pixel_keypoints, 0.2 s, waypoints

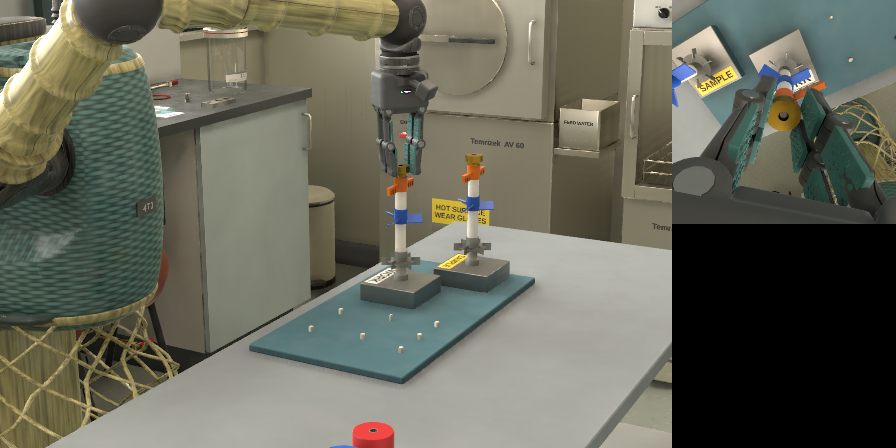R 105 -100 1806, 3 96 26, -96 10 -26, 25. Camera 627, -1 -96 -27

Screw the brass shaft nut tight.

R561296500568405498557407502
